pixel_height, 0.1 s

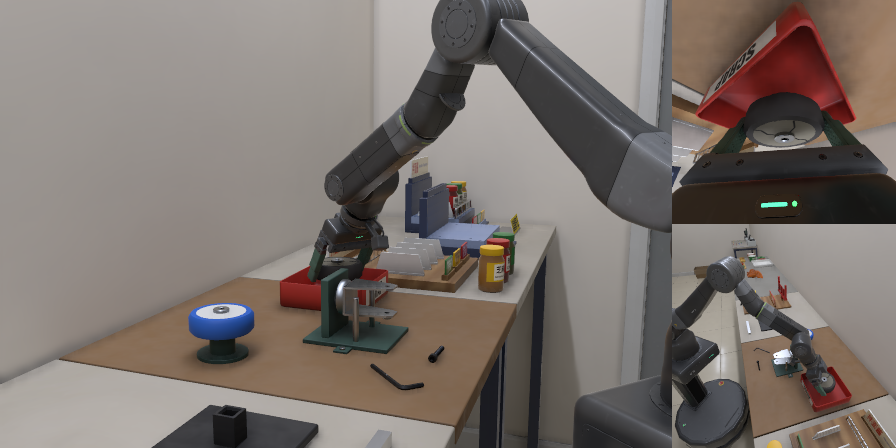R -1 314 1304, -29 86 42, -82 0 -57, 100. Base. Camera 375, 0 17 99, 100 1 0

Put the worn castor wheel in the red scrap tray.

R332282034500500500490 B500500500
